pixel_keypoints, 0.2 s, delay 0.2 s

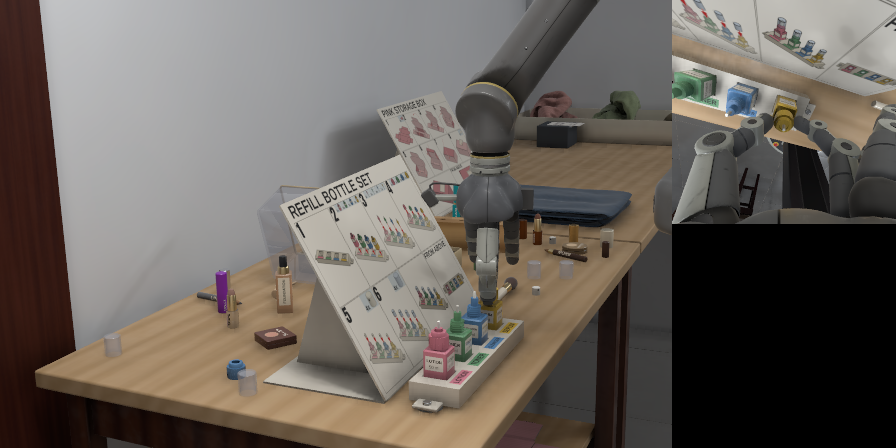R 236 93 1476, 3 97 23, 22 -23 95, 26, tips 0 -27 176, 30 123 158, 0 23 178, -30 122 159. Base. Camera 543, -3 -97 -24

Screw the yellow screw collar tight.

R651475500649592506653584494t500508498i500500501m500487495r500500500 B500500500
